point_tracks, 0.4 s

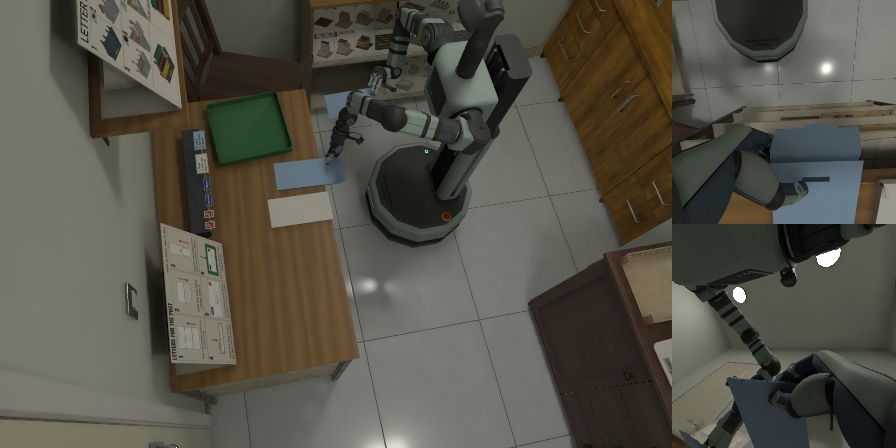R 148 -519 2091, -31 87 -38, 8 -37 -92, 0, tips 12 35 104, 19 45 105, 4 45 105, -8 37 47. L -27 -232 1995, -51 86 6, -9 2 -100, 32, tips 12 -17 104, 18 -62 105, 3 -61 106, -10 -62 102. Base. Camera 2589, 7 -37 -93
0: (380.5, 70.1, 2.136)
1: (371.8, 94.6, 2.100)
2: (372.5, 91.5, 2.082)
3: (0.012, 0.035, 0.104)
4: (0.019, 0.045, 0.105)
5: (0.004, 0.045, 0.105)
6: (-0.008, 0.037, 0.047)
10: (344.1, 134.7, 1.988)
11: (327.3, 161.4, 1.969)
12: (328.7, 162.7, 2.021)
13: (0.012, -0.017, 0.104)
14: (0.018, -0.062, 0.105)
15: (0.003, -0.061, 0.106)
16: (-0.010, -0.062, 0.102)
base: (0.000, 0.000, 0.000)

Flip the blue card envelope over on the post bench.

0: (380.5, 70.2, 2.136)
1: (371.8, 94.6, 2.100)
2: (372.6, 91.6, 2.082)
3: (0.013, 0.044, 0.101)
4: (0.018, 0.039, 0.103)
5: (0.004, 0.041, 0.102)
6: (-0.008, 0.036, 0.047)
10: (347.2, 130.9, 1.996)
11: (330.4, 157.4, 1.977)
12: (331.8, 158.9, 2.029)
13: (0.012, -0.016, 0.105)
14: (0.018, -0.061, 0.105)
15: (0.004, -0.061, 0.106)
16: (-0.011, -0.063, 0.102)
